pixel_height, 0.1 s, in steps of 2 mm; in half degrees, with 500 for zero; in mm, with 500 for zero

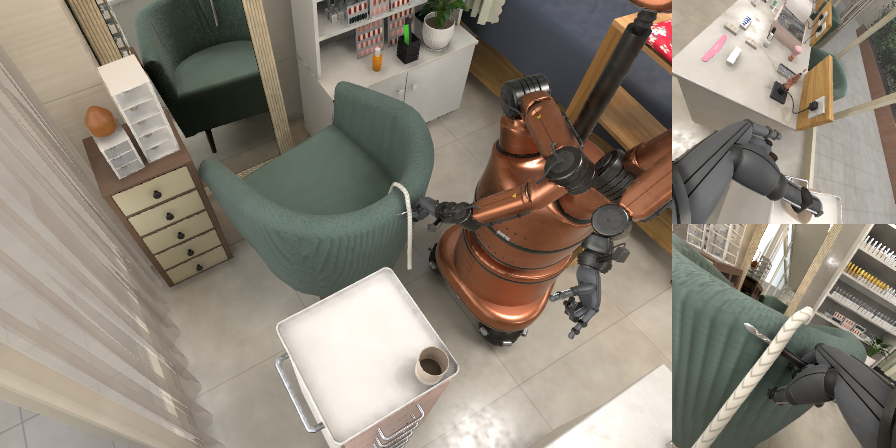R 217 1269 848, -43 90 4, -36 -21 91, 0, tips 12 30 105, 19 38 45, 4 37 42, -10 36 43. L 441 922 364, -84 20 -51, -49 -68 54, 61, tips 13 11 103, 13 -89 104, 5 -36 62, -8 -34 56. Camera 1971, -2 84 54, 100 3 0

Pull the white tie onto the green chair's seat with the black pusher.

R413213356499502502501t500500500i500501499m500501500r500501500 L562316525500500500501t500500500i500500500m500500500r500500500
